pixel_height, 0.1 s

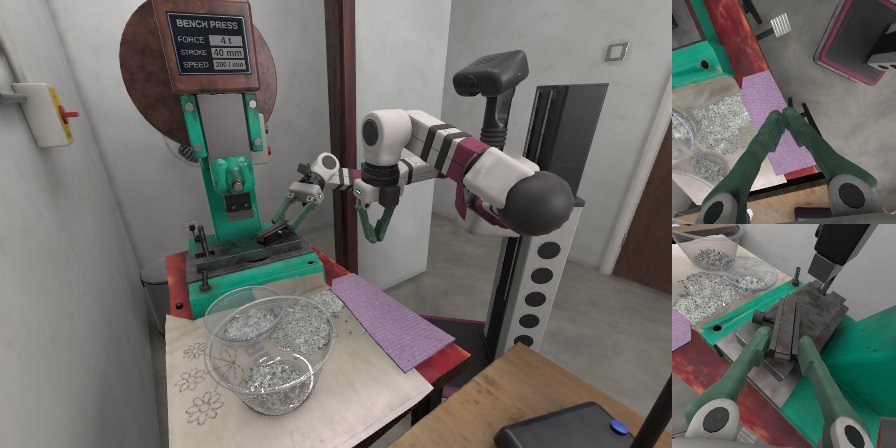R -138 289 684, -48 47 -74, -84 0 54, 32. L 69 269 556, -5 99 12, 90 0 44, 0. Camera 393, -2 40 92, 100 4 0

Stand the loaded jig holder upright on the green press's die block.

R284221105500500500515 L374234124
